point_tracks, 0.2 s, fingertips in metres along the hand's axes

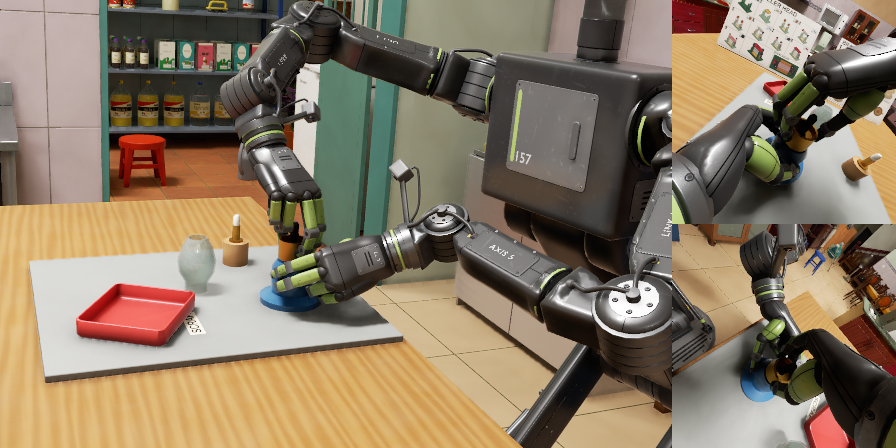R -59 27 1156, -7 96 29, 63 26 -73, 34, tips 16 23 124, 24 71 125, 5 72 125, -10 41 58, -21 40 53. L -55 70 1162, -72 27 64, 61 -18 77, 52, tips 15 -13 124, 24 -81 125, 6 -80 126, -10 -43 56, -22 -42 51. Base. Camera 459, 7 -96 -29
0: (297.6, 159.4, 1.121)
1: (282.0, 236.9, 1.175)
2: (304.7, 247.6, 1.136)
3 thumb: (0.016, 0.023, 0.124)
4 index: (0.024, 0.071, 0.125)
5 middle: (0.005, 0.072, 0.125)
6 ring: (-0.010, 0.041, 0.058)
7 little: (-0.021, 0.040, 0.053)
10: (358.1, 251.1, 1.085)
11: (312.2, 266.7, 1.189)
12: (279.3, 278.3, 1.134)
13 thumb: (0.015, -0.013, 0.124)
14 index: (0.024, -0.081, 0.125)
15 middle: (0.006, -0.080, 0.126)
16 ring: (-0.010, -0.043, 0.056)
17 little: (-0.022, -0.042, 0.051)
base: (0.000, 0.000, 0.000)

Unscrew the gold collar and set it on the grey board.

0: (297.2, 159.4, 1.122)
1: (282.1, 239.0, 1.167)
2: (304.0, 245.4, 1.145)
3 thumb: (0.018, 0.058, 0.111)
4 index: (0.022, 0.053, 0.120)
5 middle: (0.006, 0.055, 0.118)
6 ring: (-0.010, 0.041, 0.057)
7 little: (-0.021, 0.041, 0.052)
10: (357.9, 251.5, 1.085)
11: (308.9, 268.0, 1.184)
12: (282.7, 277.4, 1.140)
13 thumb: (0.018, -0.051, 0.113)
14 index: (0.023, -0.063, 0.123)
15 middle: (0.005, -0.062, 0.121)
